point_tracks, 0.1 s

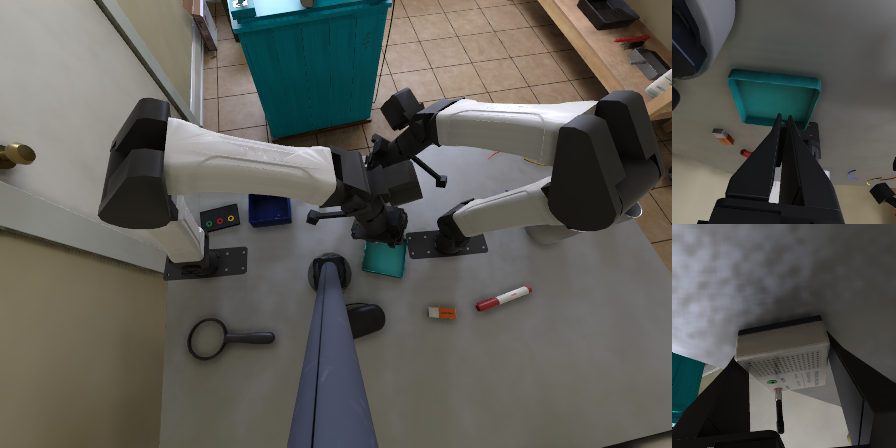R 137 -120 693, -40 24 88, -23 90 -35, 75. L 77 33 584, 41 47 78, 32 -88 35, 7. Camera 619, 0 -36 -93
0: (415.2, 158.2, 0.587)
1: (388.1, 164.5, 0.710)
2: (382.4, 193.9, 0.677)
10: (349.4, 210.9, 0.491)
11: (370.4, 232.0, 0.589)
12: (367.2, 242.5, 0.580)

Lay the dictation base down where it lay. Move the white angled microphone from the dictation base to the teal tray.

0: (414.5, 158.0, 0.589)
1: (387.5, 163.8, 0.712)
2: (381.5, 193.3, 0.679)
10: (348.1, 213.4, 0.500)
11: (368.1, 235.2, 0.598)
12: (365.7, 242.9, 0.591)
